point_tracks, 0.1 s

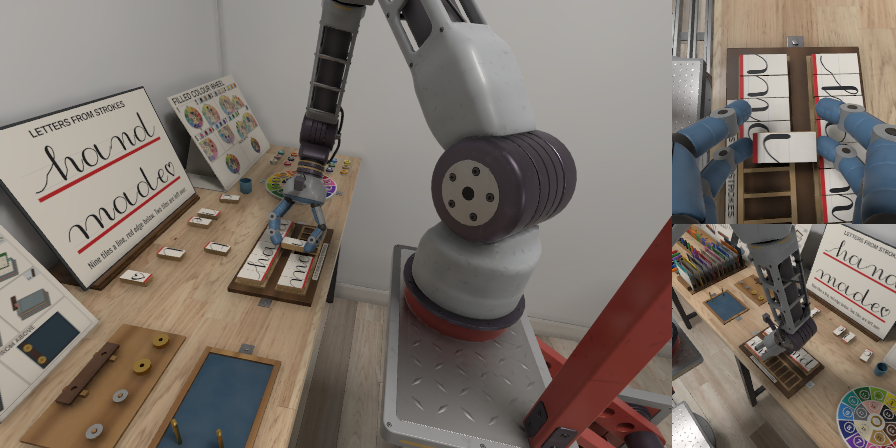R -93 40 759, -22 97 0, -97 -22 7, 52, tips 18 -34 147, 18 34 147, -18 35 147, -18 -35 147. Base. Camera 521, 9 -84 -54
0: (305.1, 188.2, 0.759)
1: (308.7, 244.7, 0.757)
2: (277.4, 237.4, 0.761)
3: (0.018, -0.034, 0.147)
4: (0.018, 0.034, 0.147)
5: (-0.018, 0.035, 0.147)
6: (-0.018, -0.035, 0.147)
base: (0.000, 0.000, 0.000)

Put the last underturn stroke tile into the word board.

0: (313.1, 189.6, 0.774)
1: (317.1, 245.1, 0.771)
2: (286.0, 238.0, 0.775)
4: (0.018, 0.035, 0.147)
5: (-0.018, 0.033, 0.146)
6: (-0.018, -0.033, 0.146)
